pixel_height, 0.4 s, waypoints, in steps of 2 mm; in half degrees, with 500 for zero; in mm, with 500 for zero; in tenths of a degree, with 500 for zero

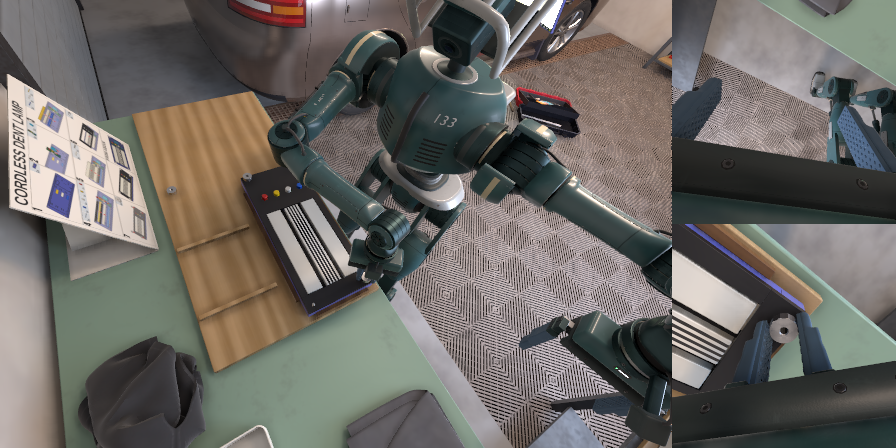R 159 678 321, 0 100 0, 98 0 -19, 25. L 402 463 79, 0 100 0, -70 0 71, 110. Base. Camera 1564, 10 82 57, 99 -12 0

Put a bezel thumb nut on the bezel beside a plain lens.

R365276442500610500475 L563372550 B500500500
